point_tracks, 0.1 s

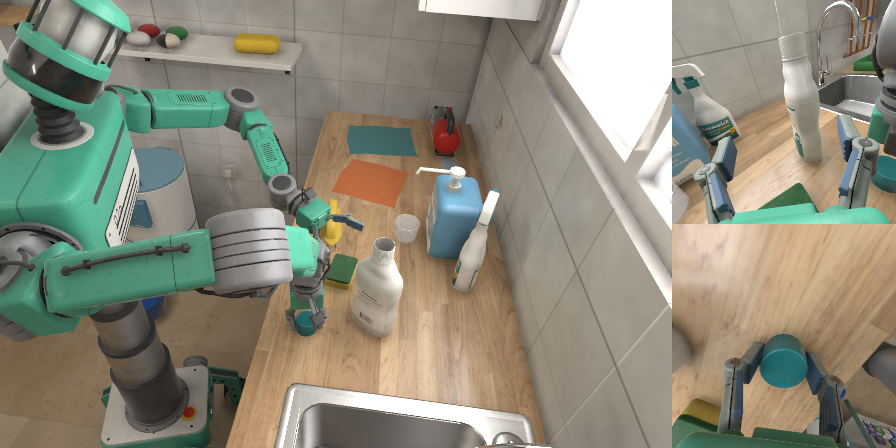R -70 234 1031, -5 76 65, -99 4 -11, 49. L 24 39 1039, 74 56 -38, -66 47 -59, 108. Base. Camera 875, 5 -75 -66
0: (305.5, 288.9, 0.952)
1: (319.9, 321.4, 1.035)
2: (290.8, 323.2, 1.027)
10: (309.0, 211.8, 1.084)
11: (327.2, 253.3, 1.001)
12: (361.9, 226.6, 1.076)
base: (0.000, 0.000, 0.000)

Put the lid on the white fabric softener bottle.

0: (305.2, 286.4, 0.946)
1: (317.7, 319.4, 1.028)
2: (292.3, 320.9, 1.021)
10: (309.0, 211.9, 1.084)
11: (327.3, 253.3, 1.001)
12: (361.9, 226.6, 1.076)
